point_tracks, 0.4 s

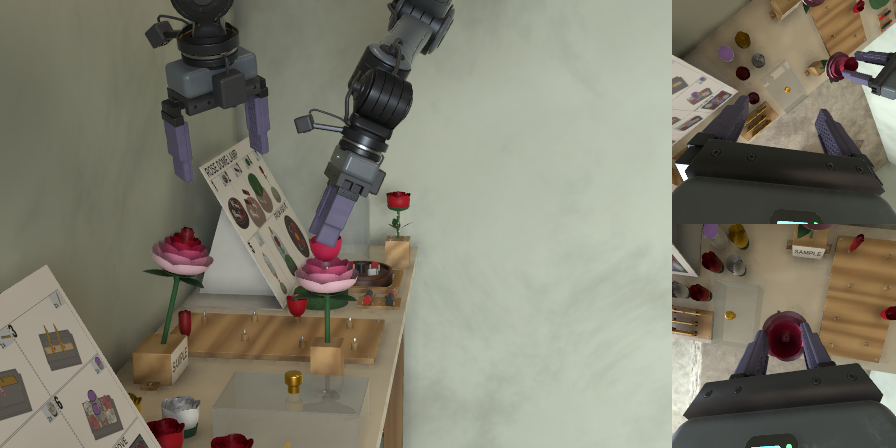R -17 12 1451, -40 91 13, -19 -22 96, 46. L -135 -82 1202, 5 85 52, 80 -35 50, 94. Base. Camera 565, 0 -98 -22
0: (356.8, 154.3, 1.435)
1: (327.2, 236.4, 1.419)
2: (319.1, 226.0, 1.482)
10: (209.7, 58.9, 1.139)
11: (260.8, 139.1, 1.230)
12: (179.0, 169.0, 1.173)
base: (0.000, 0.000, 0.000)

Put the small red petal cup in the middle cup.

0: (357.0, 155.6, 1.436)
1: (327.2, 237.3, 1.422)
2: (319.7, 227.7, 1.481)
10: (209.7, 59.1, 1.139)
11: (260.8, 139.2, 1.230)
12: (179.0, 169.2, 1.173)
